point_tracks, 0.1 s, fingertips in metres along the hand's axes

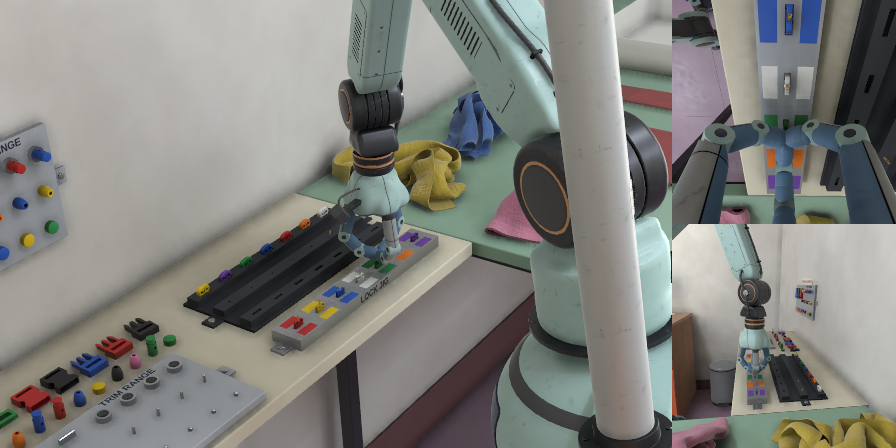R 66 51 1677, 7 88 47, -40 -40 82, 0, tips 0 -5 132, 6 5 132, -5 4 132. Base. Camera 855, -7 -88 -46
0: (374.4, 185.1, 1.622)
1: (381.7, 259.9, 1.669)
2: (375.9, 254.2, 1.686)
3 thumb: (0.000, -0.005, 0.132)
4 index: (0.006, 0.005, 0.132)
5 middle: (-0.005, 0.004, 0.132)
base: (0.000, 0.000, 0.000)

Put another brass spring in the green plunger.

0: (373.8, 186.3, 1.623)
1: (381.1, 261.0, 1.670)
2: (375.3, 255.3, 1.687)
3 thumb: (-0.001, 0.001, 0.127)
4 index: (-0.005, -0.002, 0.121)
5 middle: (0.000, 0.002, 0.130)
